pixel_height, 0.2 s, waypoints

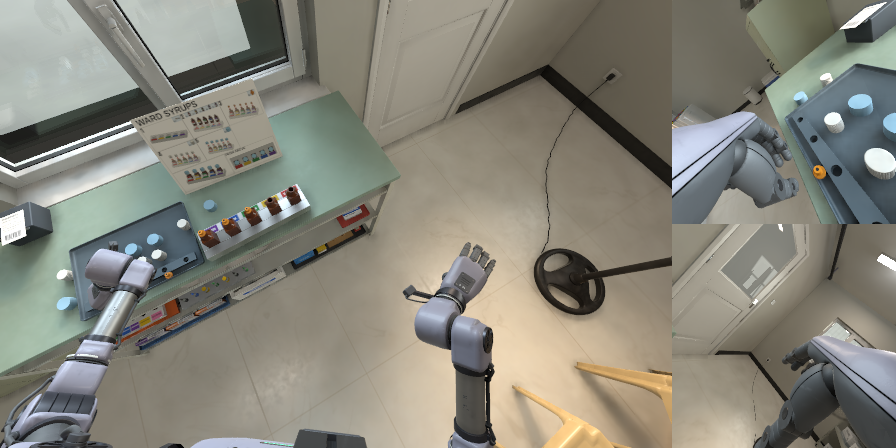R 325 671 142, 42 85 33, 49 -52 70, 96, tips 15 -12 123, 26 105 124, 5 106 125, -16 106 122, -40 102 103. L -653 812 92, 0 100 0, 88 0 48, 23, tips 15 -28 124, 22 -66 125, 5 -66 125, -11 -40 66, -27 -38 60. Base. Camera 916, 0 93 36, 100 0 0

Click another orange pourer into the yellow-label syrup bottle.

Rt500500500 L125290097500500500501t500500500i500500500m500500500r500500500l500500500 B500500500
